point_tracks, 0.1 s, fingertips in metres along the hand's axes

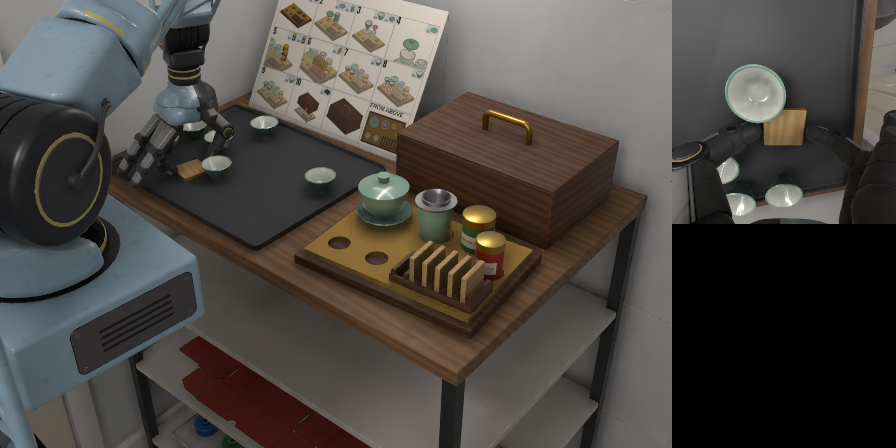R -281 -114 1655, -2 85 52, -82 28 -49, 57, tips 0 -41 165, 30 125 157, 0 39 167, -30 124 157. Base. Camera 838, -3 -83 -56
0: (185.9, 106.9, 1.592)
1: (207.8, 159.3, 1.673)
2: (171.8, 169.0, 1.636)
3 thumb: (0.000, -0.041, 0.165)
4 index: (0.030, 0.125, 0.157)
5 middle: (0.000, 0.039, 0.167)
6 ring: (-0.030, 0.124, 0.157)
base: (0.000, 0.000, 0.000)

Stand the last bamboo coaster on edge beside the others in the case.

0: (186.6, 109.2, 1.596)
1: (206.5, 162.1, 1.675)
2: (173.8, 170.7, 1.640)
3 thumb: (0.000, -0.036, 0.158)
4 index: (0.030, 0.126, 0.157)
5 middle: (0.000, 0.035, 0.160)
